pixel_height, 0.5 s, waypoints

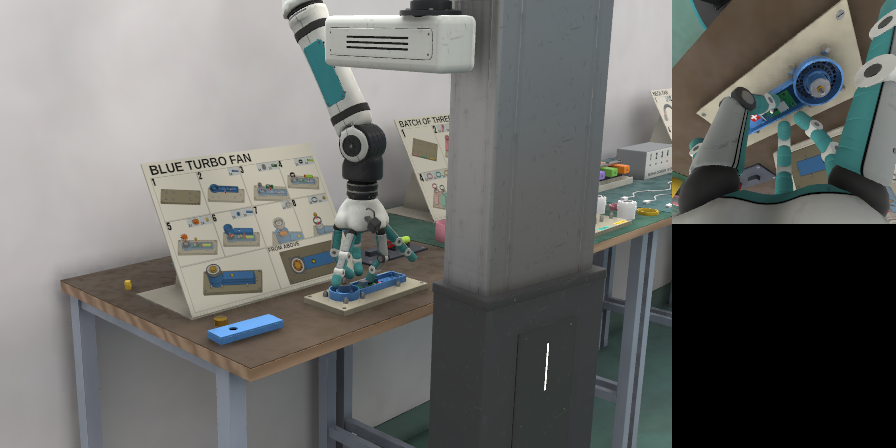R 53 468 1532, 1 100 0, -73 0 68, 27, tips 0 -22 147, 113 -36 129, 13 17 147, -12 17 146, -112 -37 130. Base. Camera 518, 0 24 97, 100 -1 0

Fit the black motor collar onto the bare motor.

R391253077499513501540t500479500i500500500m513517500r487517500l500500500 B500500500
